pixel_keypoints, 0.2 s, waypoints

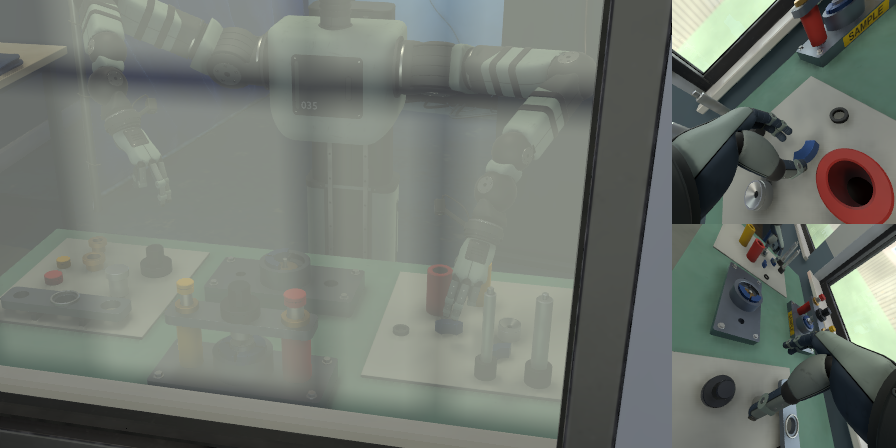R -335 -60 1749, 1 91 42, 65 32 -69, 81, tips 13 -11 103, 20 89 104, 5 90 105, -8 34 55. L 196 135 1606, -20 87 45, 24 -40 88, 38, tips 12 -14 104, 20 -64 106, 6 -65 106, -8 -34 55. Base. Camera 844, -1 -91 -42

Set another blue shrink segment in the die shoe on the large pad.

R308355500301437500329462500t500500500i500500500r500500500 L634541503618623500613643508t500494500i500507500m500506500r500500500 B500500500
